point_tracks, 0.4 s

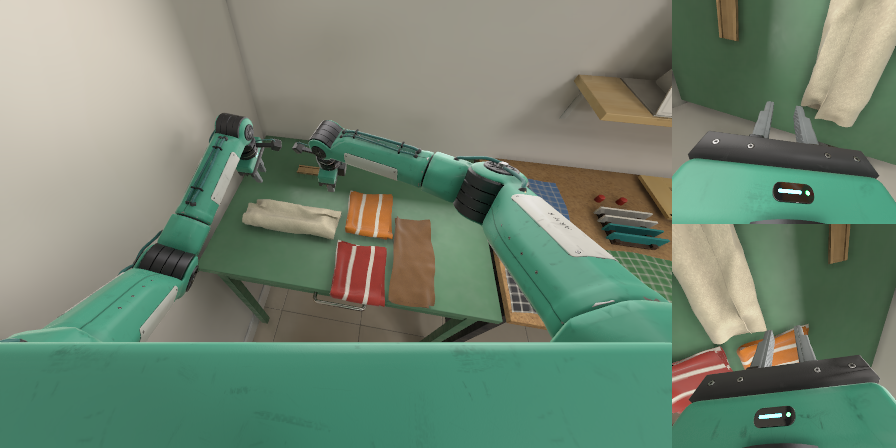R -12 -130 822, 5 36 93, 18 -92 34, 30. L -249 -164 847, 4 36 93, -17 92 -35, 30. Base. Head 0 55. Camera 1505, 0 -57 -82
0: (328.6, 160.4, 0.711)
1: (329.8, 189.2, 0.814)
2: (332.7, 175.6, 0.831)
10: (246.2, 150.3, 0.735)
11: (257.3, 179.8, 0.838)
12: (261.5, 166.7, 0.856)
base: (0.000, 0.000, 0.000)
head: (0.000, 0.961)

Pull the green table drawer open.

0: (328.6, 160.4, 0.710)
1: (329.9, 189.2, 0.813)
2: (332.7, 175.6, 0.831)
10: (246.2, 150.3, 0.735)
11: (257.3, 179.7, 0.837)
12: (261.5, 166.6, 0.855)
base: (-0.052, 0.008, -0.046)
